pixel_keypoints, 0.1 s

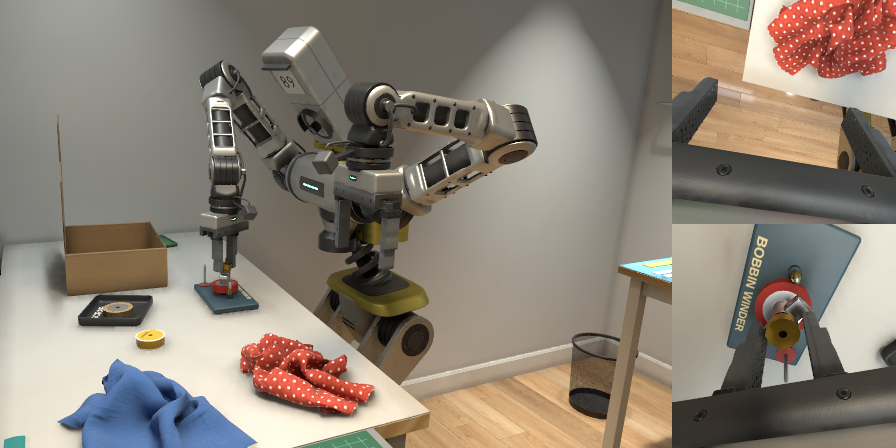R -248 89 1294, -5 97 23, -49 18 -85, 33. L 40 37 854, -5 97 23, -50 -22 84, 110. Base. Camera 477, 5 -97 -23

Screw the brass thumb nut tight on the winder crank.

R389480500394553505384565495 L531415500 B500500500
